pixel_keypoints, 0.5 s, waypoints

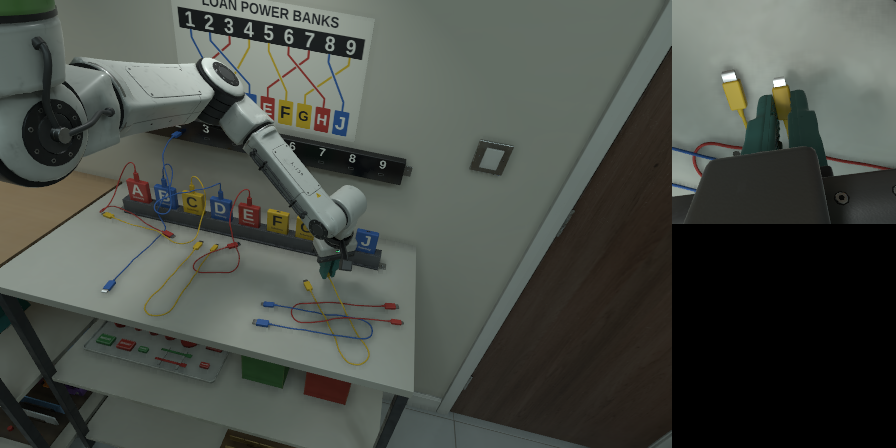R -22 121 931, -19 71 68, 90 -15 40, 12. Base. Camera 1549, 13 -81 -58

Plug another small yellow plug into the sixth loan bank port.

R466459540472530486478526485 B500500500
